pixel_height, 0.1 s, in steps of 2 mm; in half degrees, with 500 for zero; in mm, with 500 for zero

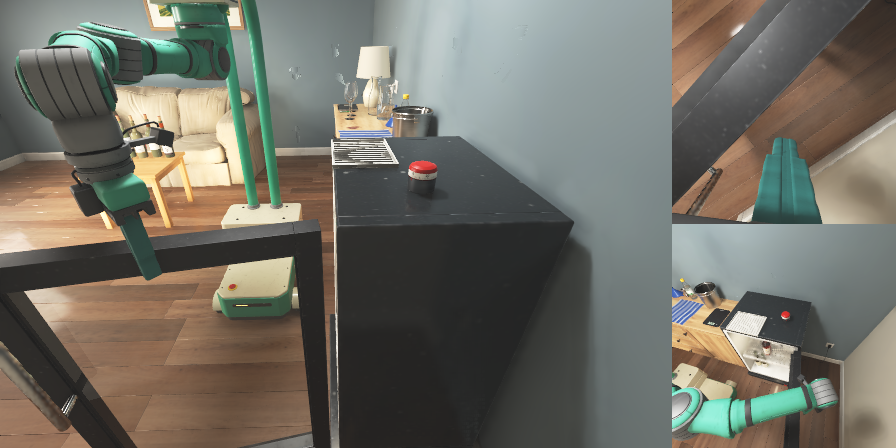R -304 316 386, 1 100 0, 73 -1 -68, 0. Camera 1298, -1 52 86, 100 1 0

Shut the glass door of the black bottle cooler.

R152272486500500500500
